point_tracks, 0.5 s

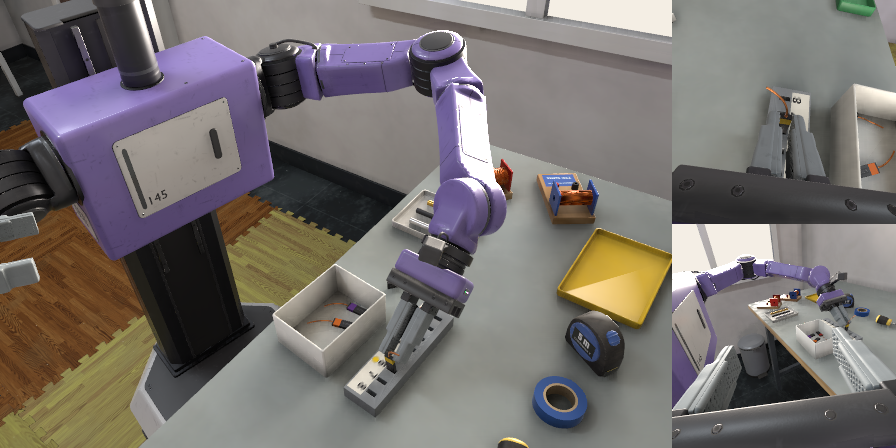R -363 27 650, 91 -22 35, 41 49 -76, 94. L 78 163 726, -46 89 -2, -76 -38 53, 12. Camera 1452, -7 -76 -65
0: (-97.8, 272.2, 0.608)
1: (24.5, 222.2, 0.694)
2: (23.3, 273.9, 0.606)
10: (437.4, 266.5, 0.729)
11: (385.5, 342.4, 0.734)
12: (405.2, 354.5, 0.718)

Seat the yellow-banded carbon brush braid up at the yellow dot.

0: (-97.7, 272.3, 0.608)
1: (24.5, 222.3, 0.694)
2: (23.4, 273.8, 0.606)
10: (437.7, 269.8, 0.732)
11: (387.4, 346.1, 0.737)
12: (404.4, 356.6, 0.722)
